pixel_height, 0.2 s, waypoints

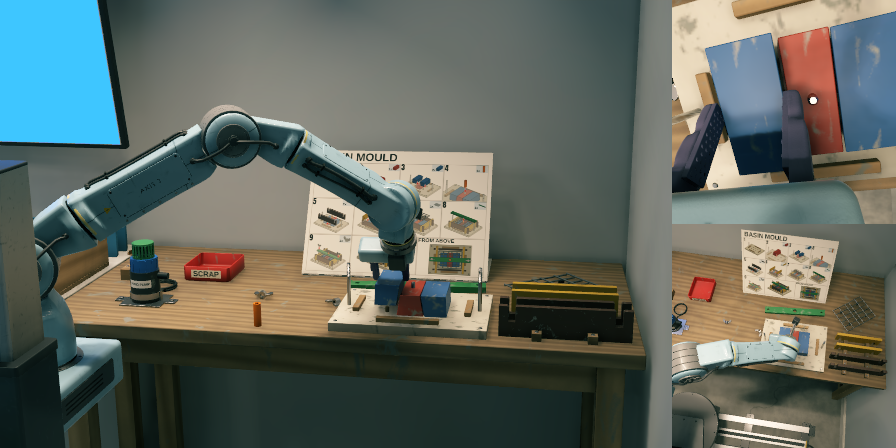R 121 544 1810, 12 84 53, 98 -1 -21, 47. Base. Camera 631, 0 24 97, 100 2 0

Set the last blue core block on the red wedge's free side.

R402274085500500501491 B500500500
